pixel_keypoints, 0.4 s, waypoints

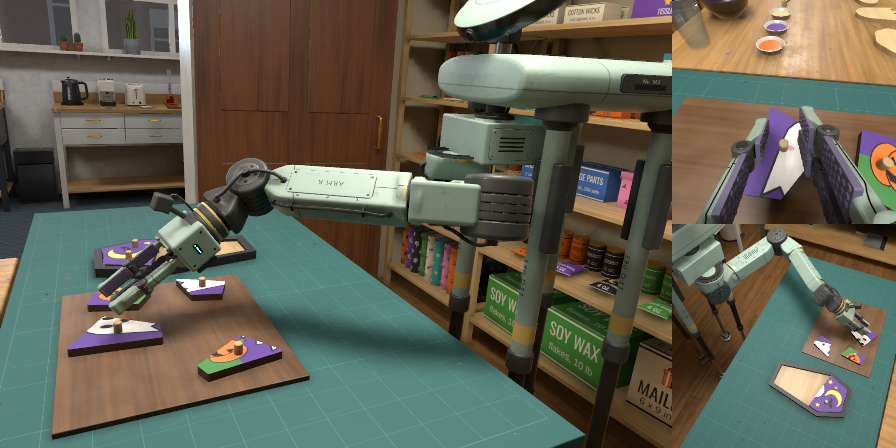R -304 101 719, -72 64 -26, -53 -27 80, 31. Base. Camera 393, 5 -96 -29

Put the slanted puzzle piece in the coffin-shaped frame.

R353546510291640510284618509 B500500500
